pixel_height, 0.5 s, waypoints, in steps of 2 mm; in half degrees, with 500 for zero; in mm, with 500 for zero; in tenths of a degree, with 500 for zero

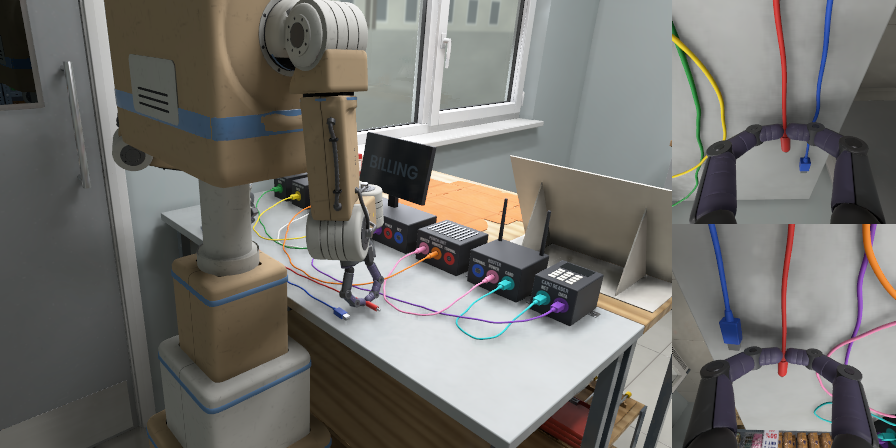R 77 561 973, 18 97 -18, 73 -1 69, 1, tips 0 -10 129, 0 8 130. L -274 561 1350, -18 96 20, -74 0 -68, 2, tips 0 10 130, 0 -8 130. Base. Camera 1373, 1 36 93, 100 -2 0

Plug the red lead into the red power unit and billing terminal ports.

R398276436499501500499t500504498i500493497 L259213435500499501498t500497498i500504498
